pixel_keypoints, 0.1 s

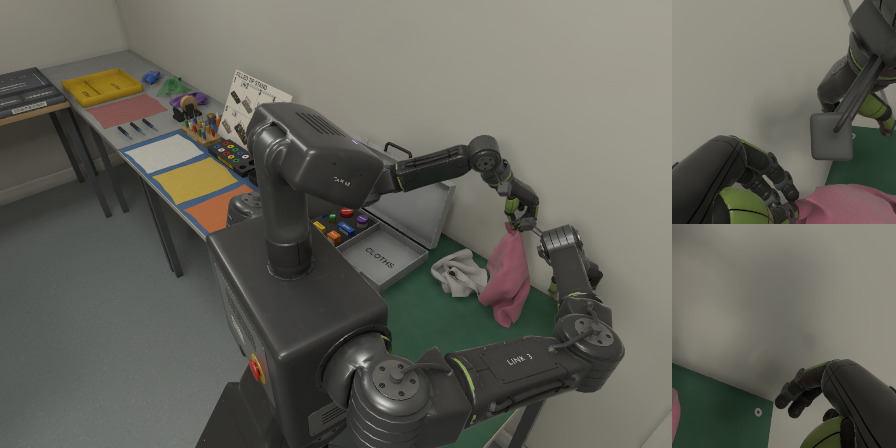R 545 155 1061, 2 79 61, 90 -29 33, 55, tips 15 12 124, 24 82 126, 6 82 125, -10 40 66, -21 39 60. L 436 4 1090, 3 78 62, -100 3 0, 0, tips 17 -49 122, 23 -62 124, 4 -52 124, -10 -43 56, -22 -42 51. Base. Camera 937, -2 -79 -62

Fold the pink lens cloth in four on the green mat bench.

R742539500716602501736588499t500500500i500500500m500500500r500500500l500500500 L687440500t502476486i498511496m500512494r500500500l500500500 B500500500
